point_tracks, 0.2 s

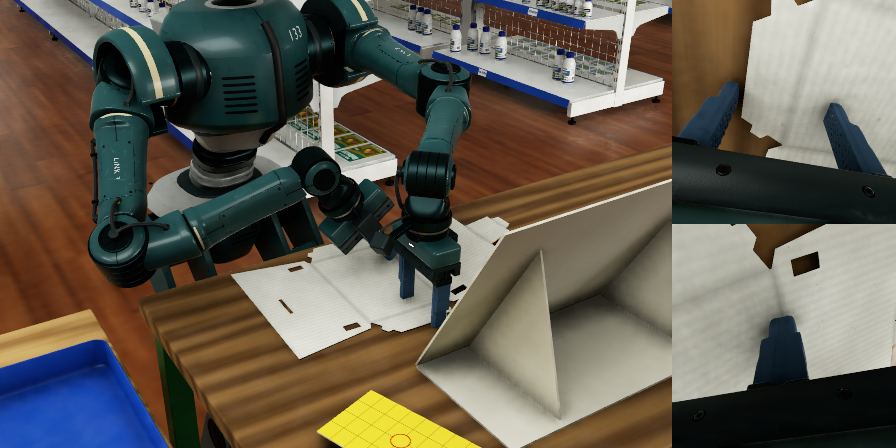R 84 44 1353, 55 59 59, 70 -71 6, 0. L 126 117 1211, 1 88 47, -46 -42 79, 75. Base. Camera 665, -2 -89 -45
0: (346.8, 206.0, 1.282)
1: (382.1, 254.4, 1.353)
2: (390.6, 245.7, 1.354)
10: (425.0, 231.1, 1.154)
11: (404.4, 287.3, 1.248)
12: (439.3, 319.4, 1.173)
base: (0.000, 0.000, 0.000)

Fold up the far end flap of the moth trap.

0: (348.6, 213.4, 1.289)
1: (382.2, 262.2, 1.359)
2: (390.9, 253.7, 1.361)
10: (424.1, 232.5, 1.158)
11: (403.2, 287.6, 1.253)
12: (437.7, 320.2, 1.179)
